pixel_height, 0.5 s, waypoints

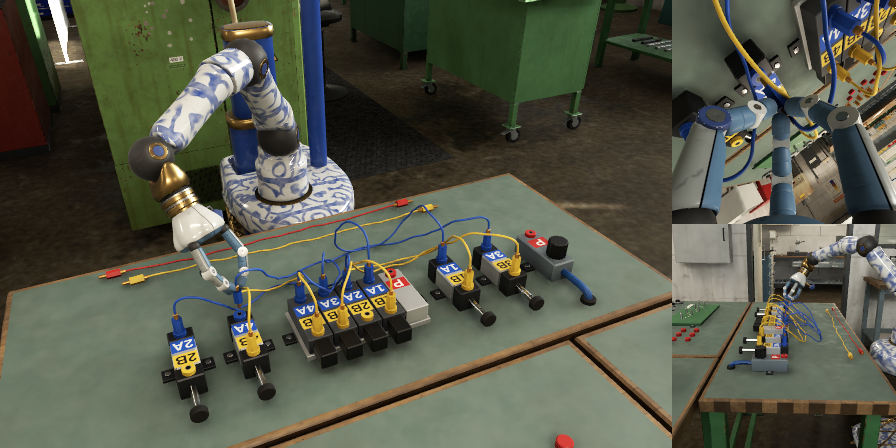R -197 586 752, 49 78 -38, 64 -62 -45, 6, tips 0 -16 146, 12 3 145, -5 -1 142. Base. Camera 701, -2 53 85, 100 3 0

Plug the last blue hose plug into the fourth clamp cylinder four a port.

R232290104500500500494t500499501i487498494m515498490 B500500500
